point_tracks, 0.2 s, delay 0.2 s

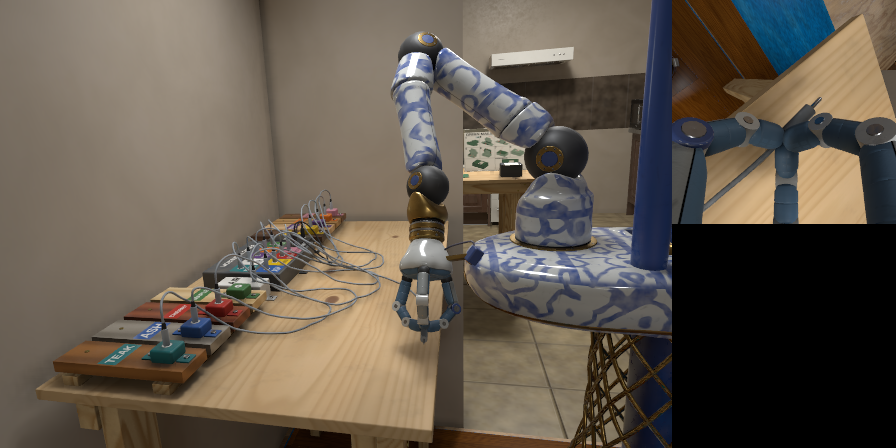R 142 172 752, -8 95 -31, -96 -16 -23, 2, tips 0 -9 132, 7 4 129, -8 7 132. Base. Camera 395, -6 -97 -23
0: (425.2, 257.7, 0.789)
1: (429.9, 331.1, 0.754)
2: (417.2, 329.6, 0.749)
3: (0.000, -0.009, 0.132)
4: (0.007, 0.004, 0.129)
5: (-0.008, 0.007, 0.132)
base: (0.000, 0.000, 0.000)

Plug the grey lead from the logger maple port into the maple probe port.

0: (412.8, 238.2, 0.780)
1: (415.9, 312.0, 0.758)
2: (404.8, 311.1, 0.752)
3: (0.000, -0.006, 0.130)
4: (0.007, 0.004, 0.130)
5: (-0.005, 0.003, 0.129)
